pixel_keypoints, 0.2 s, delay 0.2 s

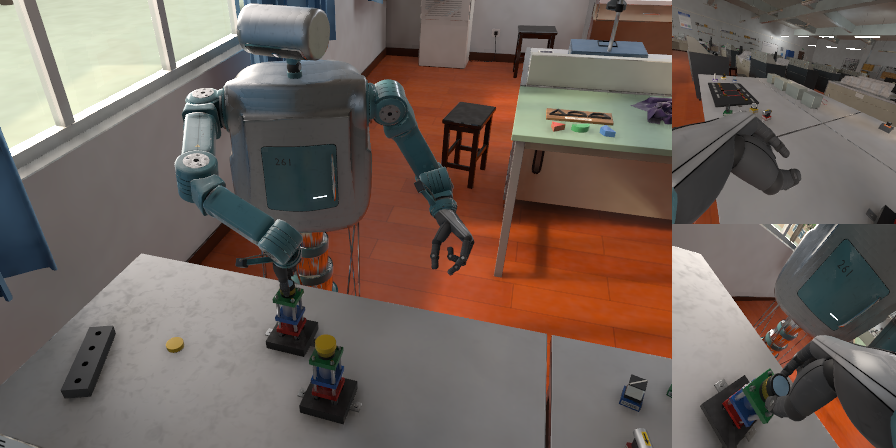R -113 141 1241, 4 84 55, 4 -55 83, 17, tips 15 24 124, 15 68 125, 7 43 68. L 244 96 1204, -42 88 -20, -83 -29 49, 11, tips 15 -28 124, 15 -66 125, 6 -44 74. Base. Camera 1770, -4 -83 -55

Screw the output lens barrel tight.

R446527499447592507455586492t502519495i502481494m500500497 L626492500599558501613566499t500500500i500500500m500500500 B500500500
